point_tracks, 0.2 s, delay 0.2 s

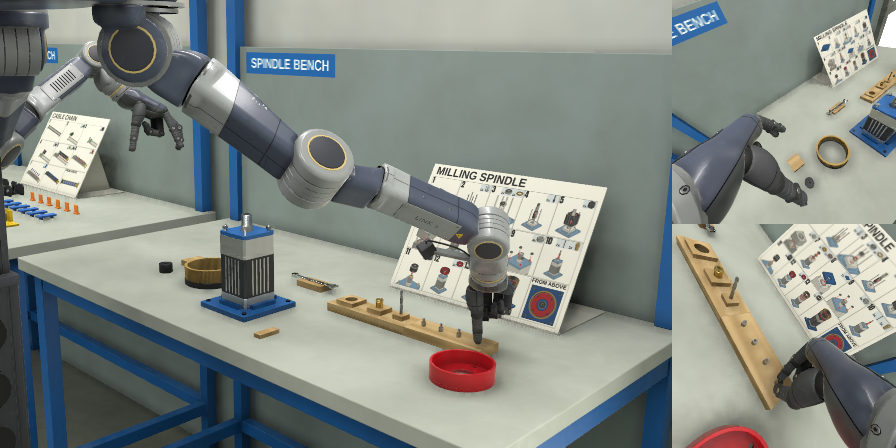R 251 194 1403, -1 98 22, 25 -21 95, 0, tips 15 36 124, 16 56 126, 6 44 71, -10 41 63, -21 40 57. L -414 -182 1828, 16 98 -8, -86 10 -50, 96, tips 15 8 124, 24 -102 126, 6 -102 125, -10 -40 66, -21 -40 59. Base. Camera 1382, 1 -98 -22
0: (480.6, 267.0, 1.378)
1: (476.7, 334.5, 1.394)
2: (477.6, 330.7, 1.413)
3: (0.015, 0.036, 0.124)
4: (0.016, 0.056, 0.126)
5: (0.006, 0.044, 0.071)
6: (-0.010, 0.041, 0.063)
7: (-0.021, 0.040, 0.057)
10: (147.5, 93.1, 1.837)
11: (130.1, 145.0, 1.799)
12: (179.0, 142.5, 1.856)
13: (0.015, 0.008, 0.124)
14: (0.024, -0.102, 0.126)
15: (0.006, -0.102, 0.125)
16: (-0.010, -0.040, 0.066)
17: (-0.021, -0.040, 0.059)
base: (0.000, 0.000, 0.000)

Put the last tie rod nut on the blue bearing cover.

0: (481.3, 261.6, 1.374)
1: (477.4, 329.3, 1.391)
2: (478.3, 325.5, 1.410)
3: (0.016, 0.046, 0.121)
4: (0.018, 0.044, 0.122)
5: (0.006, 0.044, 0.067)
6: (-0.010, 0.041, 0.059)
7: (-0.021, 0.040, 0.055)
10: (147.5, 93.1, 1.837)
11: (130.2, 145.0, 1.799)
12: (179.0, 142.5, 1.856)
14: (0.024, -0.102, 0.125)
15: (0.006, -0.103, 0.125)
16: (-0.010, -0.041, 0.066)
17: (-0.022, -0.040, 0.059)
